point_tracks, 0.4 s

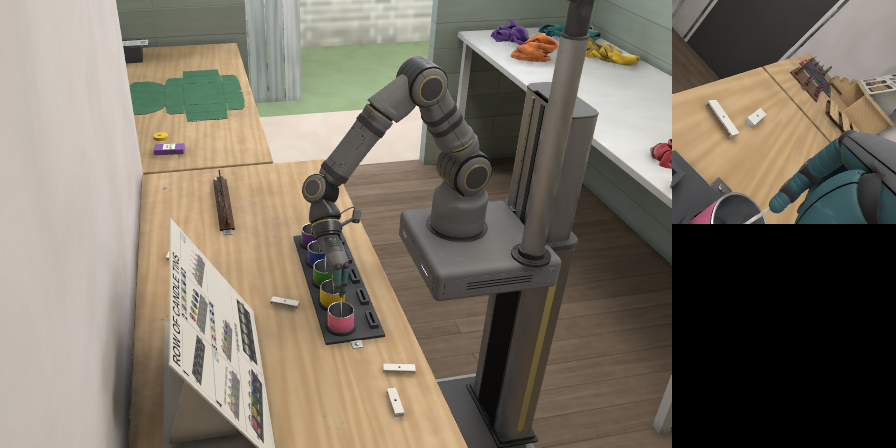R 8 139 1431, 3 93 36, 22 34 -91, 6, tips 12 26 105, 13 52 105, 5 36 62. Base. Camera 971, 1 -85 -53
0: (337.2, 236.0, 1.388)
1: (337.5, 286.0, 1.443)
2: (340.3, 291.3, 1.419)
3: (0.012, 0.026, 0.105)
4: (0.013, 0.052, 0.105)
5: (0.005, 0.036, 0.062)
base: (0.000, 0.000, 0.000)

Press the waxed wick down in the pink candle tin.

0: (337.6, 238.3, 1.391)
1: (338.0, 288.0, 1.446)
2: (340.7, 293.3, 1.423)
4: (0.013, 0.053, 0.105)
